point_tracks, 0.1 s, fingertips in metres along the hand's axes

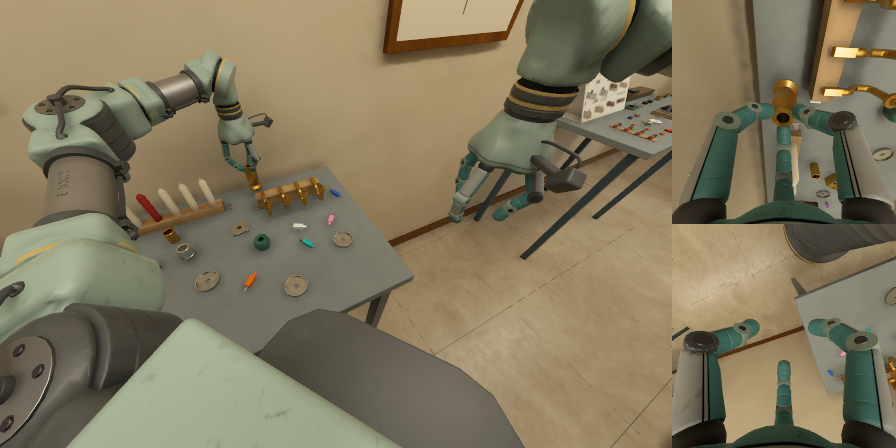R 230 -31 375, 0 68 73, -90 -32 30, 63, tips 0 -40 147, 34 20 147, -34 20 147. L -270 -180 685, -2 65 76, 85 40 -33, 21, tips 0 19 147, 17 -11 147, -14 -9 146. Base. Camera 496, 0 -68 -73
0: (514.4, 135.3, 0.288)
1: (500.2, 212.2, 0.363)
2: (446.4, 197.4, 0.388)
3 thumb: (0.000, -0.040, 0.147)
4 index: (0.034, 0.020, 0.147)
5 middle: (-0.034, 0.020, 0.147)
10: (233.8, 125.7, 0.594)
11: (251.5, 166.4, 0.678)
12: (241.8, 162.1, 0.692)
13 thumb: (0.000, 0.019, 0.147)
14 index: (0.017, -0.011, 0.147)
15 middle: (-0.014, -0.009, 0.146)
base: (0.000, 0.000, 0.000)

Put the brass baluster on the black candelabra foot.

0: (515.1, 135.5, 0.287)
1: (500.6, 212.5, 0.363)
2: (446.7, 197.6, 0.387)
3 thumb: (0.000, -0.040, 0.146)
10: (229.0, 107.5, 0.533)
11: (247.4, 153.6, 0.620)
12: (239.6, 151.5, 0.627)
13 thumb: (0.000, 0.004, 0.140)
14 index: (-0.002, 0.002, 0.136)
15 middle: (0.002, 0.001, 0.136)
